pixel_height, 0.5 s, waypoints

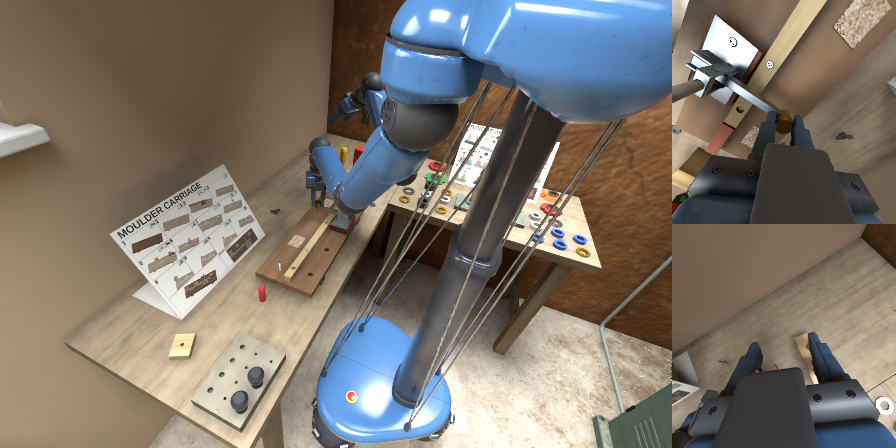R 50 469 1253, -44 76 47, 73 0 68, 66. L -16 699 996, 0 100 0, -100 0 -9, 24. Base. Camera 814, 5 63 78, 100 -8 0

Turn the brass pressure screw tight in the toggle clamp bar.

R338118345 L317201114500588500476 B500500500
